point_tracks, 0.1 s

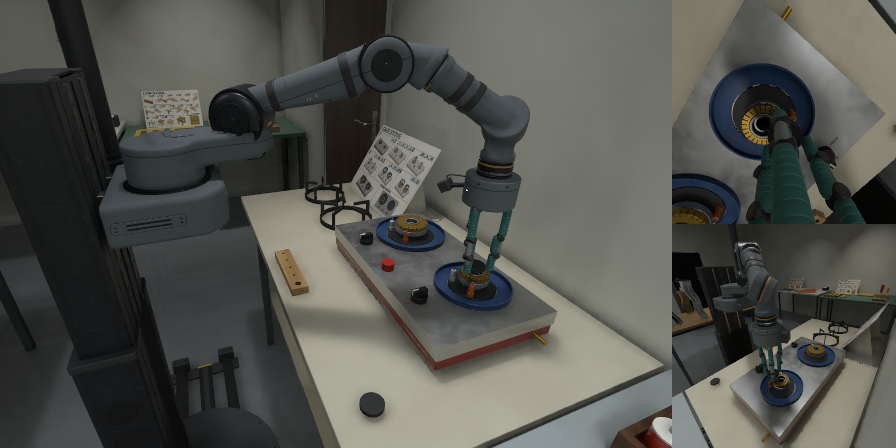R 301 82 797, -1 90 44, 19 44 -88, 43. Base. Camera 588, 1 -89 -45
0: (484.8, 210.1, 0.744)
1: (466.9, 253.3, 0.825)
2: (482.2, 268.8, 0.769)
base: (0.000, 0.000, 0.000)

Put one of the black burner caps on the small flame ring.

0: (486.0, 208.4, 0.764)
1: (469.8, 251.5, 0.842)
2: (482.6, 264.3, 0.794)
